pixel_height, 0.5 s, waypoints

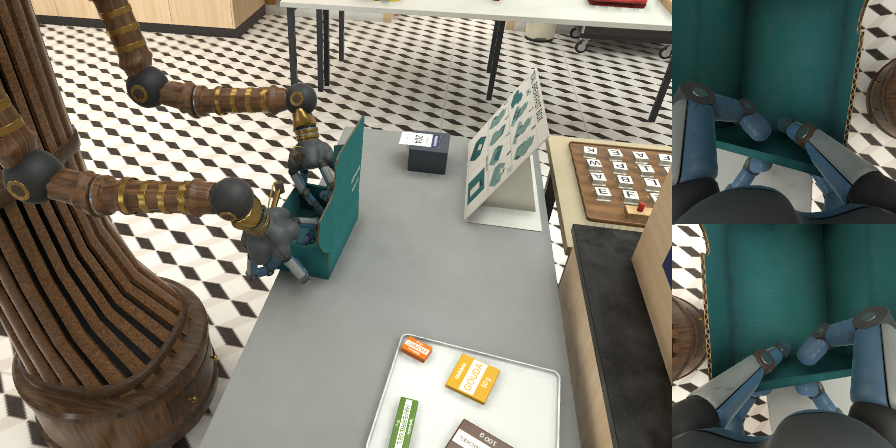R -95 820 950, 35 86 38, 50 17 -85, 13, tips 0 2 178, 34 0 132, 0 34 132, -34 0 132. L -41 820 1148, 17 86 -49, -87 -10 -48, 14, tips 0 -1 178, 34 0 132, 0 -34 132, -34 0 132. Base. Camera 841, 0 60 80, 100 0 0

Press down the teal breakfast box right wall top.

R294260018500502503512t500488505i500499500m500500500r500500500 L321211012501502500502t500502501i500500500m500500500r500499500 B500500500
